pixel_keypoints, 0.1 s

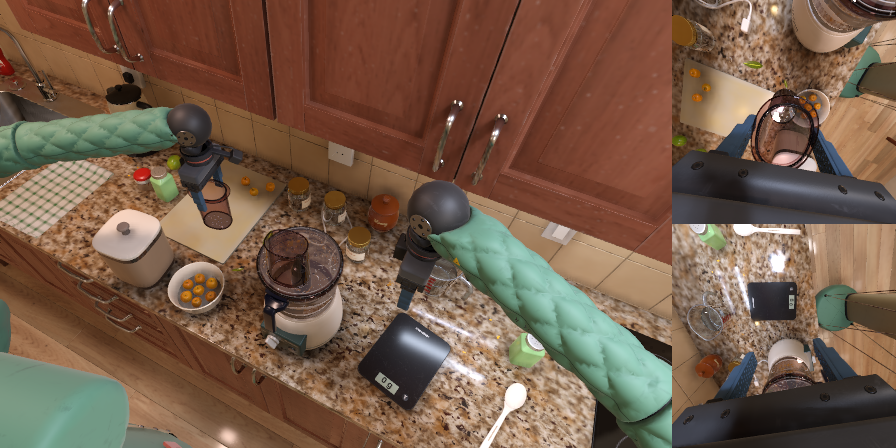R 140 110 758, -3 62 78, -44 69 -57, 78. L -306 -73 1009, -3 62 79, -31 74 -60, 74. Camera 1092, 3 -62 -79

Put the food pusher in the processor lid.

R588532500583558500565620500 L368387432370465440388428437
